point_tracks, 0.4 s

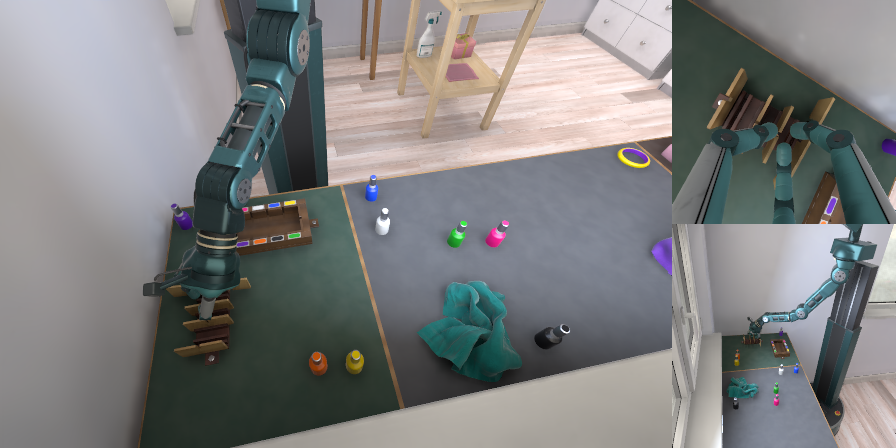R -249 139 591, -40 60 69, -19 -79 58, 19, tips 0 -18 152, 15 9 152, -15 9 152. Base. Camera 622, -1 -59 -80
0: (211.9, 263.9, 0.509)
1: (202.8, 306.3, 0.580)
2: (203.9, 287.1, 0.603)
3: (0.000, -0.018, 0.152)
4: (0.015, 0.009, 0.152)
5: (-0.015, 0.009, 0.152)
base: (0.000, 0.000, 0.000)

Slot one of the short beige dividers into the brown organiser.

0: (216.2, 269.6, 0.526)
1: (206.9, 307.8, 0.600)
2: (207.6, 293.4, 0.617)
3: (0.000, -0.014, 0.152)
4: (0.011, 0.007, 0.152)
5: (-0.011, 0.007, 0.152)
